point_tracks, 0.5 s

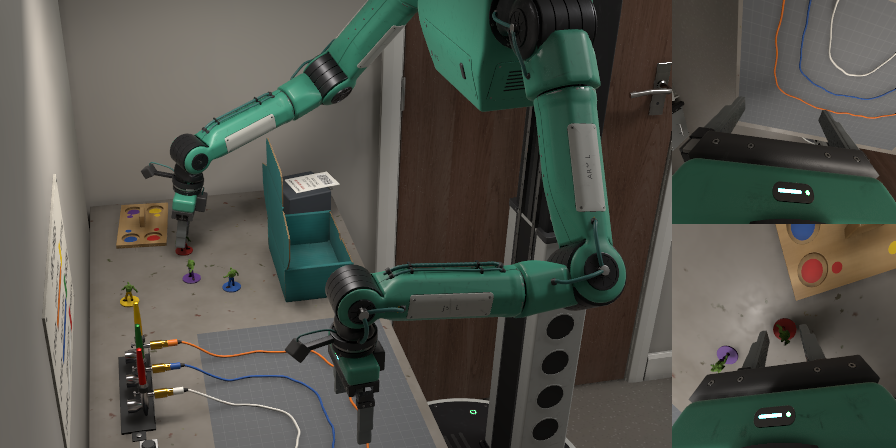R -348 27 2190, -16 86 48, 0 -49 87, 46. L 25 283 1475, -1 87 49, -28 -48 83, 110. Base. Camera 1966, 1 -87 -49
0: (186.1, 188.6, 2.132)
1: (179.3, 242.5, 2.161)
2: (183.4, 227.9, 2.219)
10: (352.4, 345.4, 1.416)
11: (339.3, 382.6, 1.530)
12: (364.1, 437.0, 1.421)
base: (0.000, 0.000, 0.000)

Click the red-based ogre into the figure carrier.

0: (186.3, 190.8, 2.135)
1: (180.8, 240.0, 2.182)
2: (182.4, 234.2, 2.204)
10: (352.5, 345.2, 1.416)
11: (339.4, 382.5, 1.530)
12: (364.3, 436.8, 1.421)
